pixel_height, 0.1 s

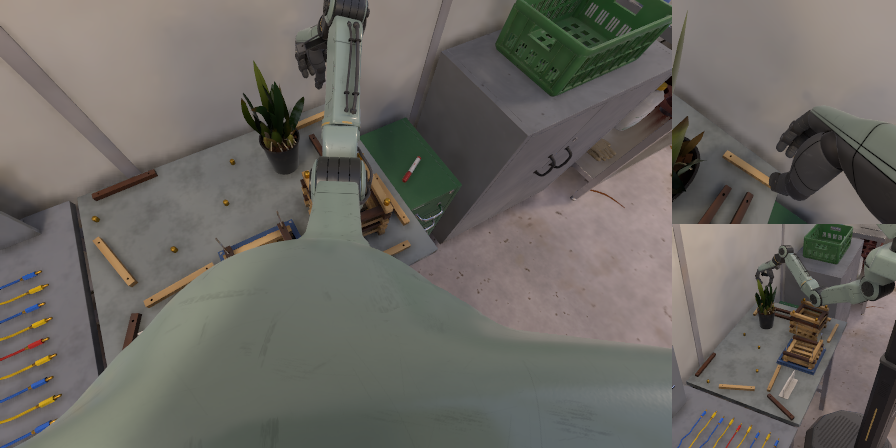R -61 581 729, 0 100 0, -50 0 87, 36, tips 20 29 148, 31 84 150, 8 85 150, -14 48 80. Base. Camera 779, 0 90 44, 100 0 0

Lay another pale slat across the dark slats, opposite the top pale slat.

R313076198500500500494t500499500i500499500m500498500r501500500 B501500500
